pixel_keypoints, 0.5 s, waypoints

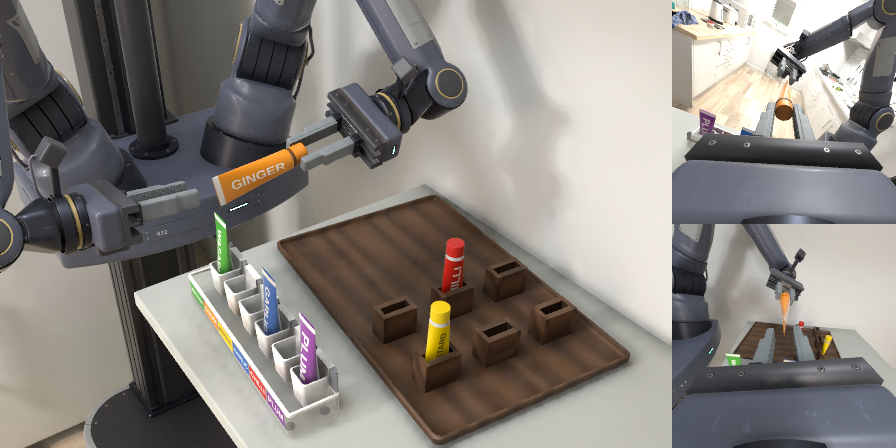R -185 -35 948, 83 -24 50, 55 30 -78, 26. L -43 -93 1021, -83 42 -38, -56 -71 43, 25. Base. Camera 782, -2 -83 -55

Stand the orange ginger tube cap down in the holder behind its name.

R243494506332439500348459501 L524360506441381497456413498 B500500500
